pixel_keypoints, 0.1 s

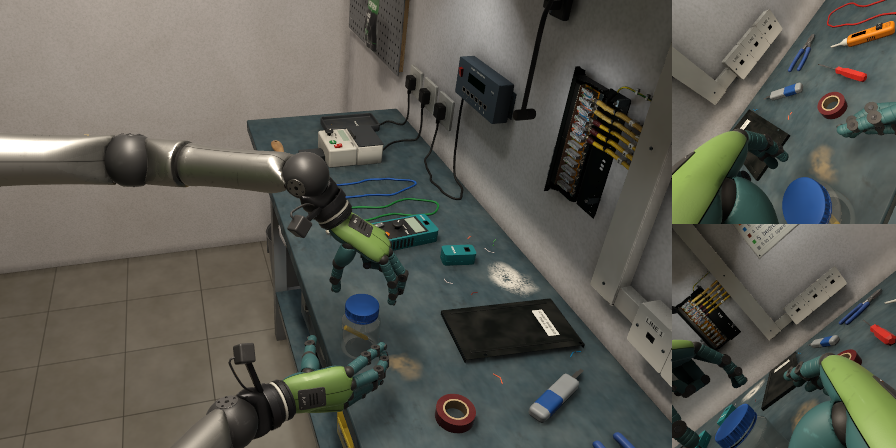R 16 195 966, 32 -38 87, 94 8 -32, 96, tips 15 -12 123, 21 104 125, 4 106 125, -13 107 121, -28 104 102. L 48 111 1014, -2 83 55, -97 -14 18, 81, tips 15 1 124, 24 -94 125, 6 -95 125, -10 -40 66, -21 -39 59. Camera 784, 3 -83 -55

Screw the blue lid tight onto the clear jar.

R483751500t500500500i500502500m500500500r500500500l500500500 L516485484490572489553579481t500500500i500499500m500499500r500500500l500500500
